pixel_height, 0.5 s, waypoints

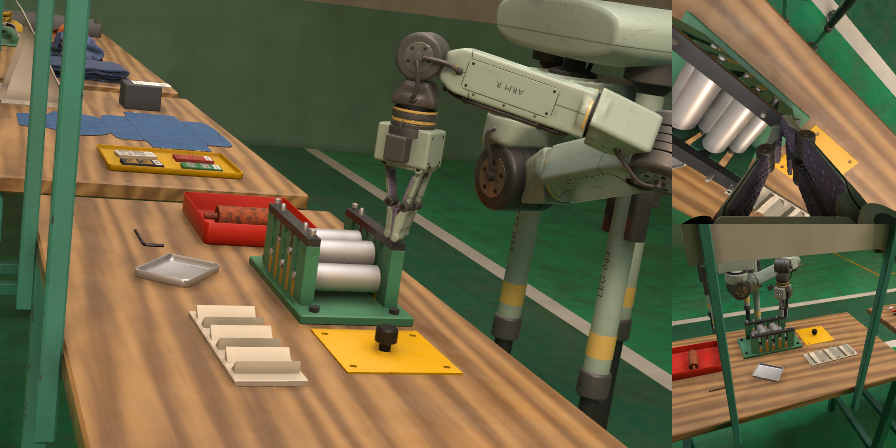R 132 342 1570, -1 100 0, 85 1 -52, 4. Base. Camera 474, 3 22 98, 99 -13 0

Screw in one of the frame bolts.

R398227130500608498501 B500500500
